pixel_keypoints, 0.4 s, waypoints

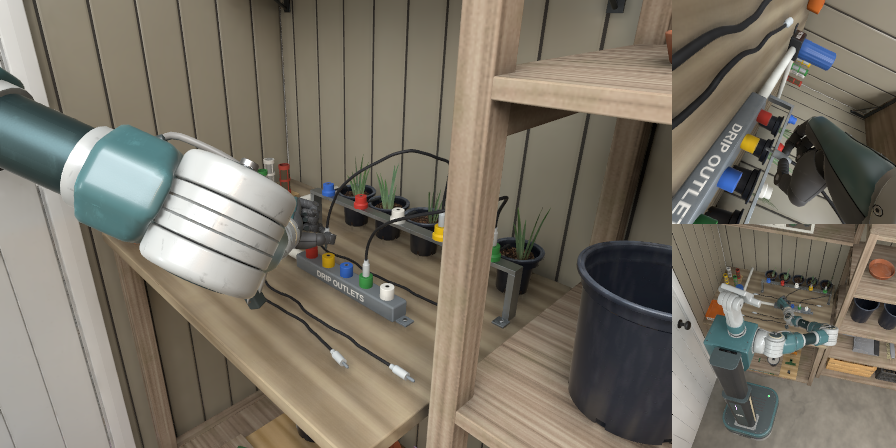R -8 15 901, 83 5 55, -50 -37 79, 0, tips 18 37 106, 18 56 108, 6 45 62, -10 43 55, -22 42 50. Base. Camera 480, -2 -91 -41

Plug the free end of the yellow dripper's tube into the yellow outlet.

R438518505t504528477i508471472m500500500r500500499l500500500 B500500500
